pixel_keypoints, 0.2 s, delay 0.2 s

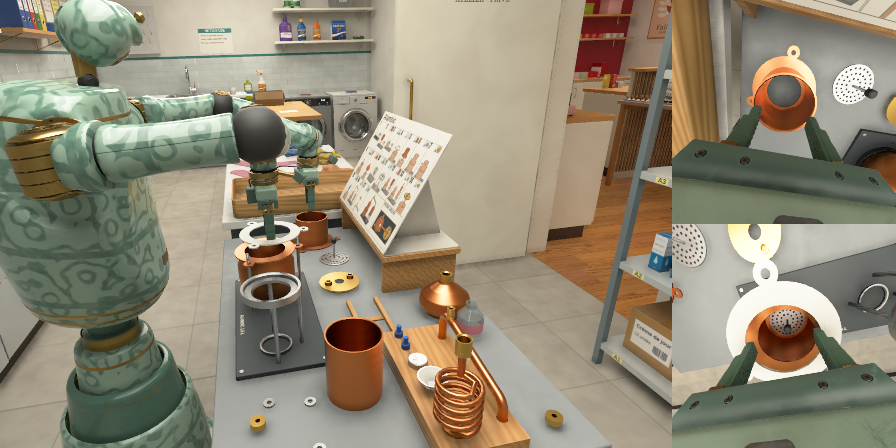R -162 15 1056, 4 93 37, 21 36 -91, 79. L -83 -69 1405, 3 93 36, 18 35 -92, 62. Base. Camera 582, -3 -93 -36

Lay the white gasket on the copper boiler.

R422446501426505503429530497 L472413500 B500500500
